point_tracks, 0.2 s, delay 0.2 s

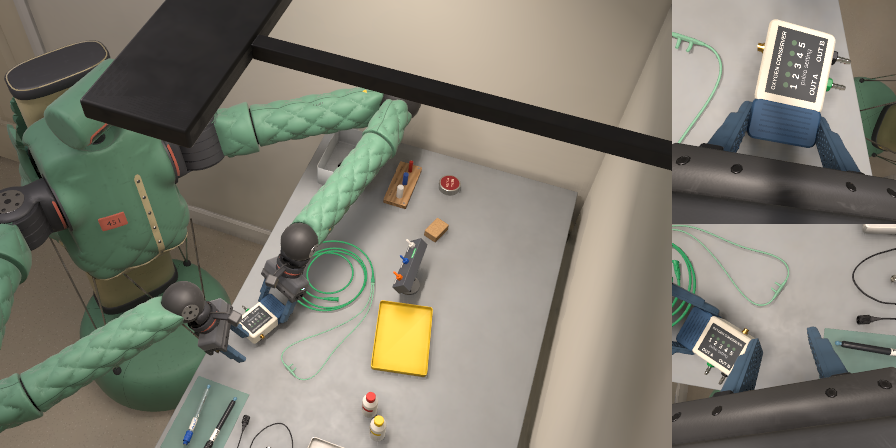R -216 277 1693, 50 55 68, -4 79 -61, 52. L -154 207 1838, -33 79 51, -71 -57 42, 69. Camera 1630, 1 -61 -79
0: (208.0, 320.5, 1.612)
1: (242.1, 330.6, 1.715)
2: (238.3, 359.0, 1.671)
10: (287.3, 269.7, 1.776)
11: (260.8, 295.8, 1.856)
12: (285.0, 317.8, 1.819)

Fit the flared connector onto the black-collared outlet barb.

0: (209.0, 319.7, 1.614)
1: (243.1, 329.9, 1.717)
2: (239.3, 358.2, 1.673)
10: (307.4, 271.0, 1.709)
11: (282.4, 300.1, 1.789)
12: (305.0, 319.9, 1.753)
